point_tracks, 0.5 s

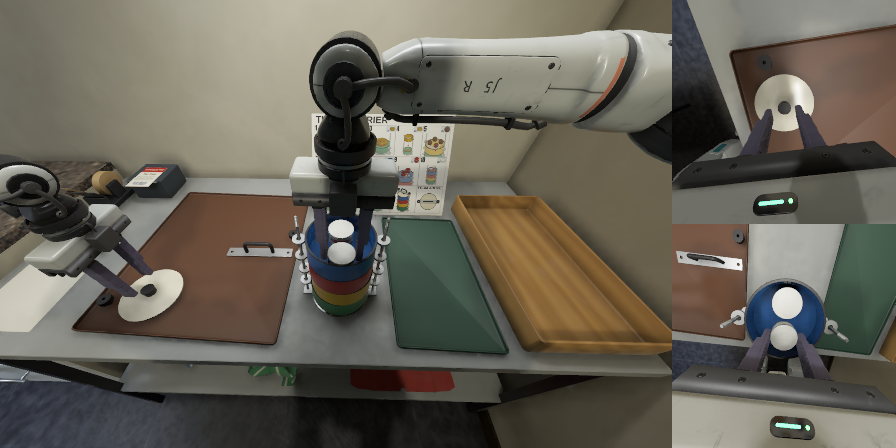R 10 47 389, 0 71 71, 100 4 -4, 49. L -434 124 488, 1 71 71, 5 -71 71, 42. Base. Head 0 45. Camera 501, 0 -71 -71
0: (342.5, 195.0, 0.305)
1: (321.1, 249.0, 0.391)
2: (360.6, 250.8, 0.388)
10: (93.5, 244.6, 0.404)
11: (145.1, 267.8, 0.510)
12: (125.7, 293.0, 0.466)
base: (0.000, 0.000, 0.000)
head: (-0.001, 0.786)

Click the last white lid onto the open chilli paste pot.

0: (342.1, 202.5, 0.314)
1: (323.5, 253.8, 0.400)
2: (357.6, 255.4, 0.398)
10: (93.7, 244.5, 0.404)
11: (145.2, 267.7, 0.510)
12: (125.8, 292.9, 0.467)
